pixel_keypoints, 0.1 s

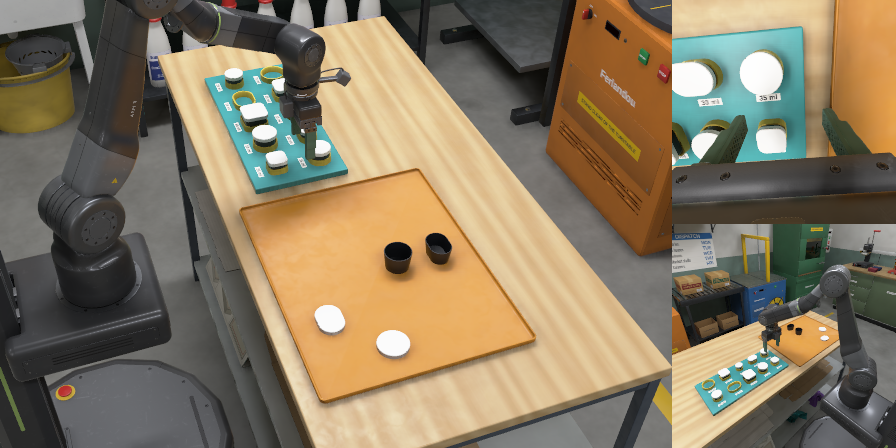R -70 -176 1841, -1 74 67, 35 63 -69, 81. Base. Camera 2015, 1 -74 -67

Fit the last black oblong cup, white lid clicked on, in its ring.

R468327477462378478477419477 B500500500
